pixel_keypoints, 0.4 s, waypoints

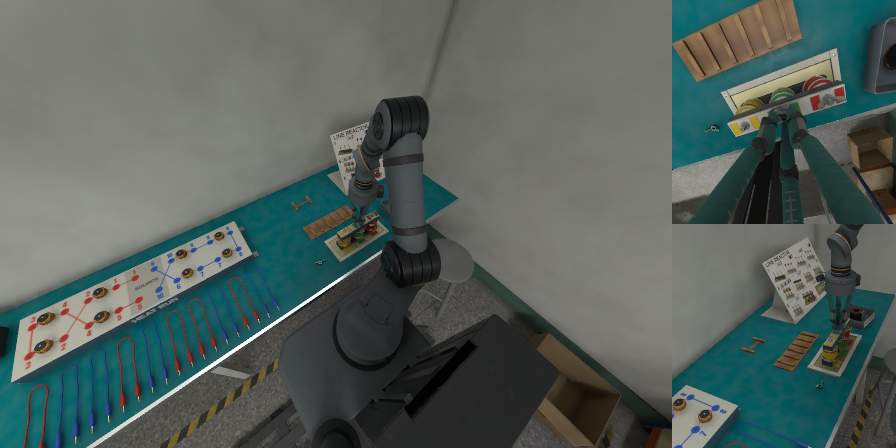R 94 -15 907, 0 61 79, 53 -68 52, 17. Camera 828, 0 -61 -79

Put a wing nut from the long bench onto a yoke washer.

R525461496519499493525487500
